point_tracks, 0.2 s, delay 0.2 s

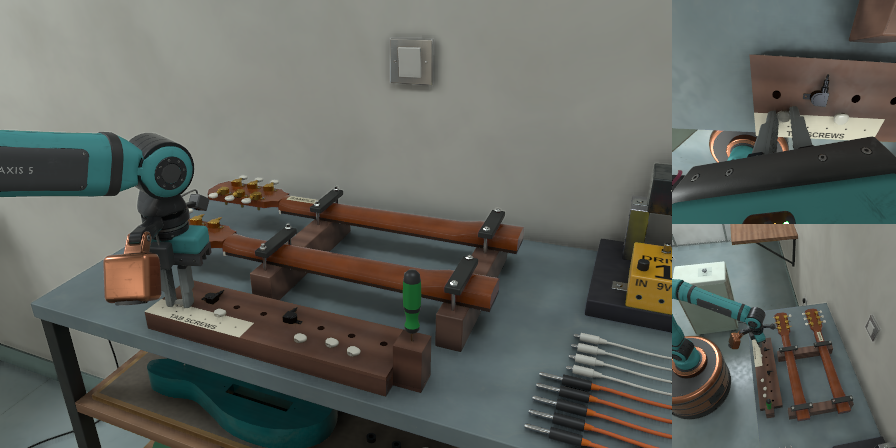R -250 118 982, 4 91 42, 98 4 -17, 18. Base. Camera 555, -4 -91 -42
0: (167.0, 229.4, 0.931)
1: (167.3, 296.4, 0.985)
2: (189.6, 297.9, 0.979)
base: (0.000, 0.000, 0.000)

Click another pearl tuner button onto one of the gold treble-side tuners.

0: (166.6, 227.1, 0.930)
1: (168.6, 294.5, 0.984)
2: (187.5, 295.7, 0.978)
